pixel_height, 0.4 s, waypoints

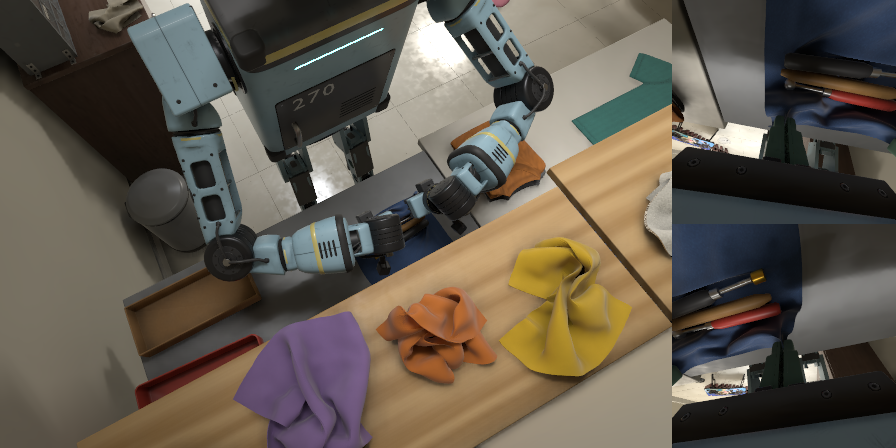R 9 968 375, -22 89 40, -88 0 -47, 2. L 150 967 451, -21 89 41, -89 0 -46, 2. Base. Camera 1045, -5 93 37, 100 6 0

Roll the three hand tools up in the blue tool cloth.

R364234074508500504501 L419205074509500505501 B500500500
